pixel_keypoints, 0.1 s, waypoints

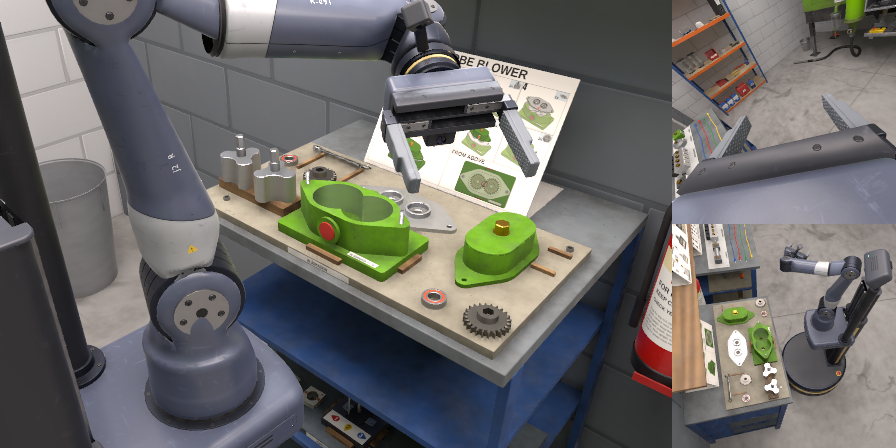R 127 -52 603, 19 77 -61, -98 14 -13, 105. Base. Camera 685, 0 -85 -53

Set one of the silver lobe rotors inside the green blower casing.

R594273590677368620614391610 B500500500
